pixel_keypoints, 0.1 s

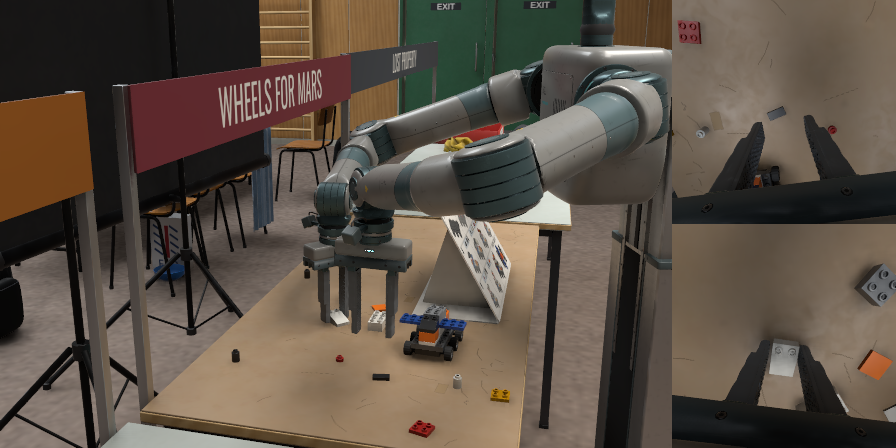R -3 197 1619, 1 97 26, 84 -15 52, 37. L 67 186 1328, 1 97 26, -94 -8 34, 52. Base. Camera 623, -1 -97 -26

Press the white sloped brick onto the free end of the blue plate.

R497555500493635505502630495 L536558500517649500555657500 B500500500
